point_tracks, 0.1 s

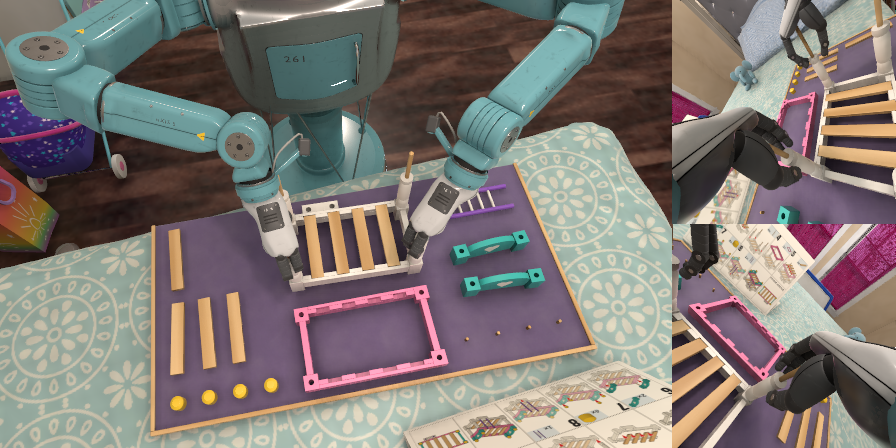R -82 52 772, 3 45 89, 27 86 -44, 31, tips 14 24 125, 24 70 126, 6 70 125. L 151 19 781, 4 44 90, 59 -73 34, 31, tips 15 -24 124, 24 -70 126, 6 -70 125. Base. Camera 876, -3 -45 -89
0: (277.1, 222.2, 0.665)
1: (283.9, 240.6, 0.783)
2: (290.6, 266.9, 0.761)
3: (0.014, 0.024, 0.125)
4: (0.024, 0.070, 0.126)
5: (0.006, 0.070, 0.125)
10: (432.9, 200.3, 0.673)
11: (429.5, 223.4, 0.789)
12: (414.0, 245.2, 0.772)
13: (0.015, -0.024, 0.124)
14: (0.024, -0.070, 0.126)
15: (0.006, -0.070, 0.125)
base: (0.000, 0.000, 0.000)

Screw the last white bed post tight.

0: (276.2, 222.6, 0.665)
1: (278.7, 243.2, 0.781)
2: (295.0, 265.3, 0.762)
3: (0.015, 0.024, 0.124)
10: (432.2, 200.5, 0.673)
11: (424.1, 221.5, 0.792)
12: (418.4, 247.5, 0.770)
14: (0.024, -0.071, 0.126)
